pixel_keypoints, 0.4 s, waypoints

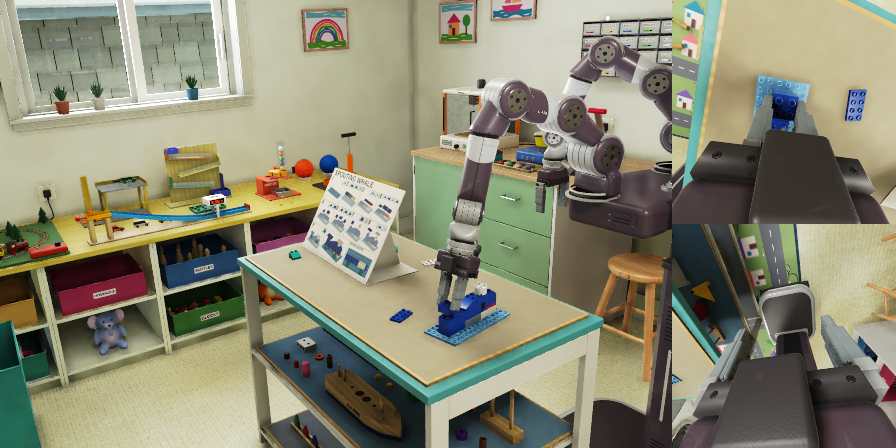R 687 -59 1909, 5 95 31, 85 -20 49, 94. L 271 190 1439, -19 98 10, -65 -20 73, 30. Base. Camera 731, -5 -95 -31

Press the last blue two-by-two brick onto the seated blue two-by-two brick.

R715416500 L621549502608619495614622510 B500500500
